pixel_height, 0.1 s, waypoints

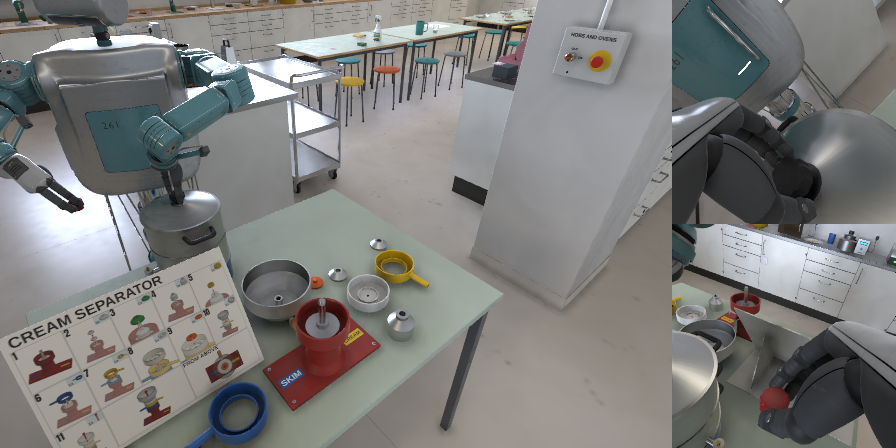R -593 463 749, 36 87 34, 69 0 -72, 20, tips 15 28 125, 21 63 126, 4 63 125. L -416 521 881, 0 100 0, 53 0 -85, 45, tips 15 -16 124, 21 -76 125, 3 -76 126. Base. Camera 824, 0 57 82, 100 0 0

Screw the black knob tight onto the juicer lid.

R072200361501501500486t503516495i499487496m500496498 L176193303500426501499t501499500i500499500m500499500 B500500500
